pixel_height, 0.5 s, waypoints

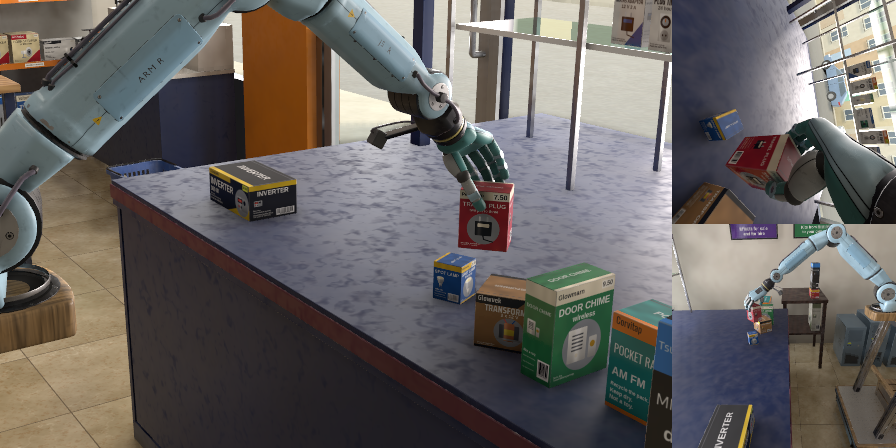R 238 446 1506, 46 88 -12, 27 -1 96, 55, tips 15 11 124, 21 81 125, 4 82 126, -13 82 122, -27 78 109. Camera 651, 0 31 95, 100 0 0

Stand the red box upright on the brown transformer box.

R515225189500514500485t500512499i500494500m500496499r500498500l500500500
